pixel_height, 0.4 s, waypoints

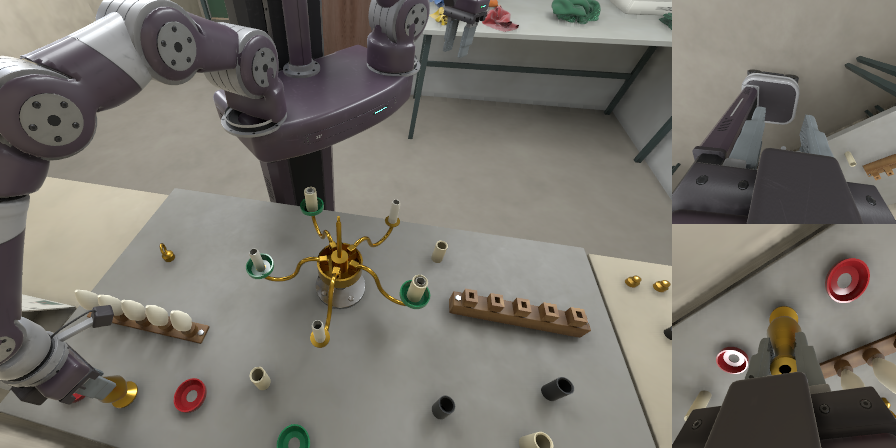R -426 573 136, 0 100 1, -86 0 51, 26. L 318 340 911, 0 100 0, 55 0 -83, 42. Base. Camera 670, -2 76 65, 100 3 0

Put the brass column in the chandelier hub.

R133334195500469500474 L455048330500500500500 B500500500
